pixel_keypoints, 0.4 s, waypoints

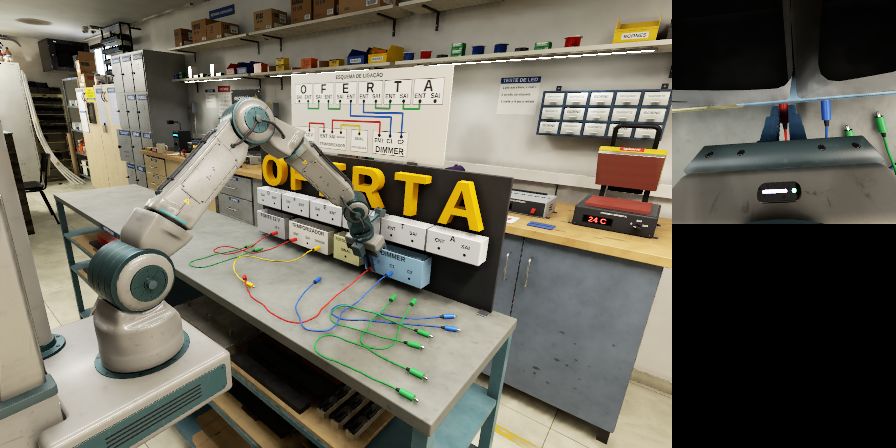R 110 127 1124, 27 78 57, 74 21 -63, 12. Base. Camera 1363, 2 -96 -29

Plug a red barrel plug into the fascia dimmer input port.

R525517497532559495537562501 B501500500
